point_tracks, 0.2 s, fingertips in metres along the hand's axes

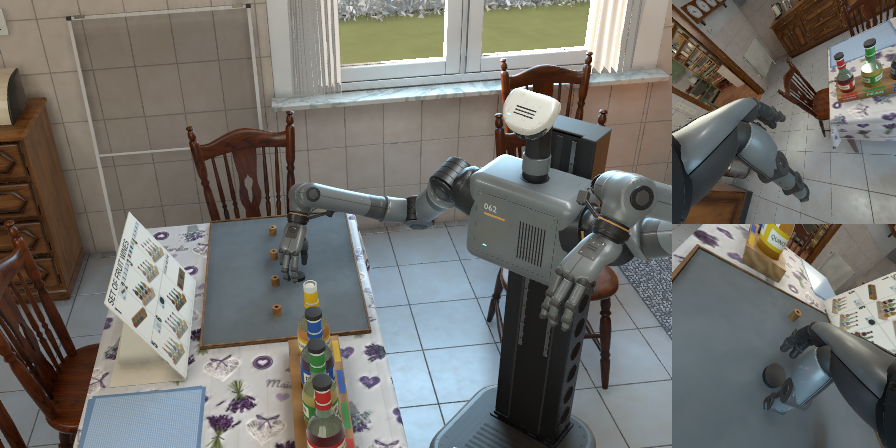R -113 134 2218, 5 85 53, -37 50 -78, 74, tips 17 1 123, 28 91 125, 6 92 124, -13 40 66. L 429 142 1367, 3 85 53, 78 -35 52, 96, tips 17 13 122, 29 -106 123, 6 -107 125, -18 -107 121. Base. Camera 1321, -4 -85 -53
0: (293.9, 234.0, 2.155)
1: (303.3, 259.5, 2.254)
2: (290.3, 276.9, 2.181)
3 thumb: (0.017, 0.001, 0.123)
4 index: (0.028, 0.091, 0.125)
5 middle: (0.006, 0.092, 0.124)
6 ring: (-0.013, 0.040, 0.066)
10: (578.9, 246.2, 1.304)
11: (588.9, 288.5, 1.397)
12: (549.5, 314.1, 1.337)
13 thumb: (0.017, 0.013, 0.122)
14 index: (0.029, -0.106, 0.123)
15 middle: (0.006, -0.107, 0.125)
16 ring: (-0.018, -0.107, 0.121)
base: (0.000, 0.000, 0.000)

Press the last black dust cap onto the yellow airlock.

0: (293.9, 234.0, 2.154)
1: (303.3, 259.5, 2.254)
2: (290.2, 277.0, 2.180)
4 index: (0.027, 0.092, 0.125)
10: (579.0, 246.2, 1.304)
11: (589.0, 288.5, 1.397)
12: (549.6, 314.1, 1.337)
